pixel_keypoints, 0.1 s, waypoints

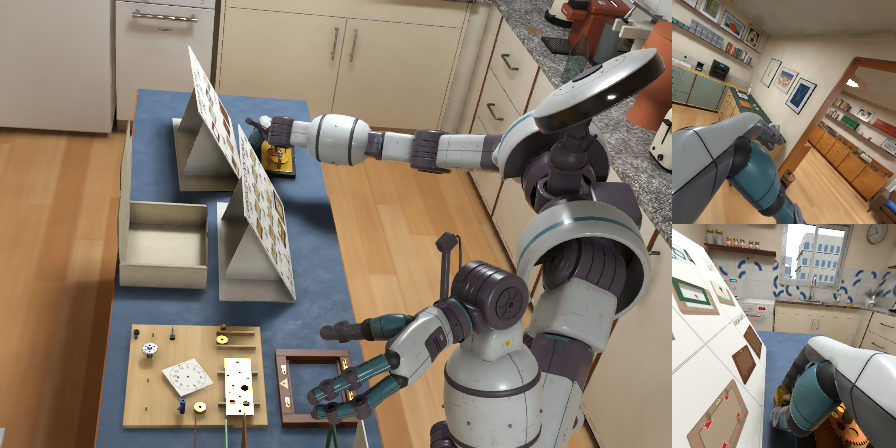R -273 -247 2622, -57 50 66, 19 -70 69, 19, tips 22 31 153, 23 86 154, 9 54 80. L -11 186 1095, -95 22 20, 7 -48 87, 119, tips 21 14 152, 30 -130 154, 6 -130 154. Base. Camera 1396, 15 -80 -58

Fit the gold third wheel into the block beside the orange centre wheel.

R432347502411385502413379498t500509499i501492499m500501499 L578681500495661499486759499
